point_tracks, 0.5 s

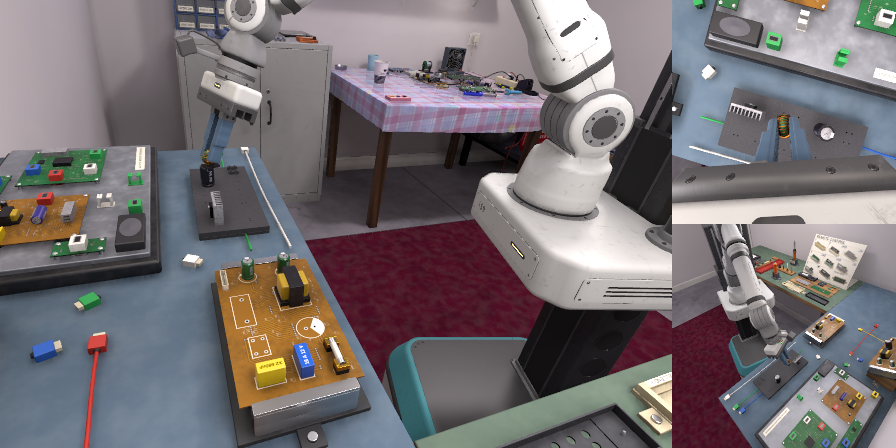R -207 -118 667, -37 90 25, -66 -44 61, 12. Camera 358, 9 -86 -51
0: (232.4, 81.0, 0.637)
1: (215.2, 155.2, 0.657)
2: (206.1, 148.8, 0.676)

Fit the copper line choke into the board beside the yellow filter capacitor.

0: (239.9, 105.3, 0.521)
1: (232.2, 197.2, 0.538)
2: (218.9, 193.9, 0.542)
